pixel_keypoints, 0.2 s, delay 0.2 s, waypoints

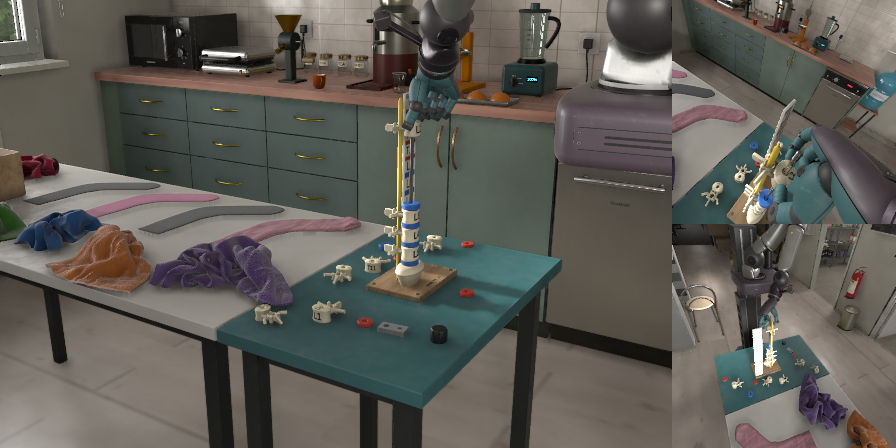R 131 -165 1319, -29 87 40, 37 -29 88, 19, tips 16 24 107, 17 69 108, 7 46 62, -10 43 56, -22 42 50. Base. Camera 561, -1 -95 -32

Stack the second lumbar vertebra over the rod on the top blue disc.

R595348525571442529575438518t499507497i501490496m500500500r500500500l500500500 B500500500
